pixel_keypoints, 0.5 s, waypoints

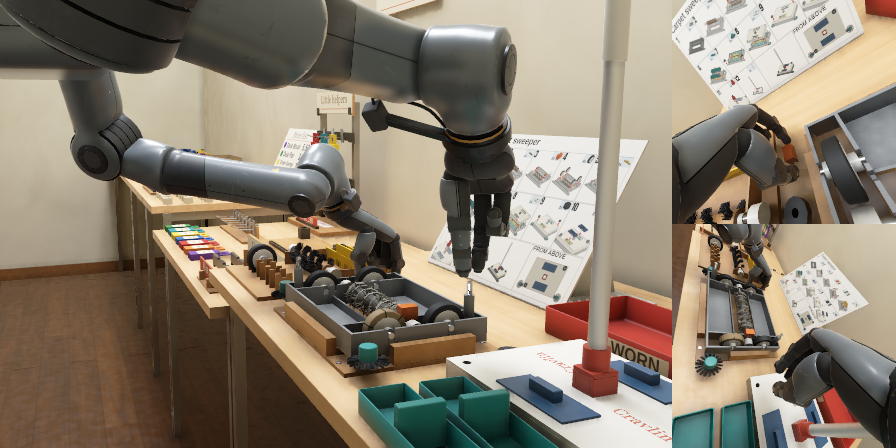R 139 38 736, 0 99 15, 35 -15 93, 12, tips 17 33 123, 25 61 124, 6 61 125, -13 40 66. L 70 99 1180, 0 99 14, -83 8 -55, 20, tips 17 -21 124, 26 -71 125, 6 -44 71, -13 -41 62. Base. Camera 1130, 0 -99 -16

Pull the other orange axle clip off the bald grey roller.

R631383500625554503629548497t500500500i500500501m500500500r500500500 L539474499t499500500i499500500m500500504r500500504 B500500500
